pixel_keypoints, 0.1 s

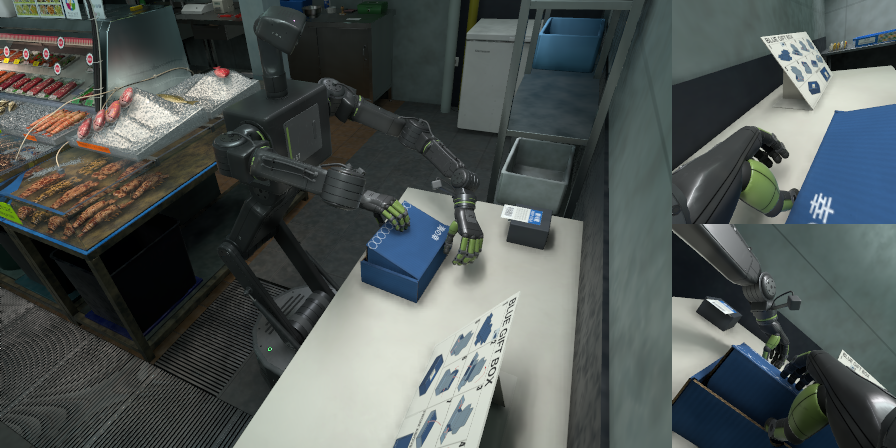R 179 6 1230, 49 83 28, 71 -19 -68, 58, tips 15 10 125, 21 84 125, 4 84 126, -13 80 122, -27 80 109. L 334 90 1179, -31 89 35, -26 -43 86, 45, tips 14 -17 125, 21 -77 125, 4 -77 126, -13 -78 122, -28 -79 109. Base. Camera 870, -7 -80 -60

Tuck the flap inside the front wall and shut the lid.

R542450495548503497566500508t500508500i500496500m500497500r500499500l500500500 L632490500608536503621554497t503502500i500500500m500501500r500500500l500501499 B500500500
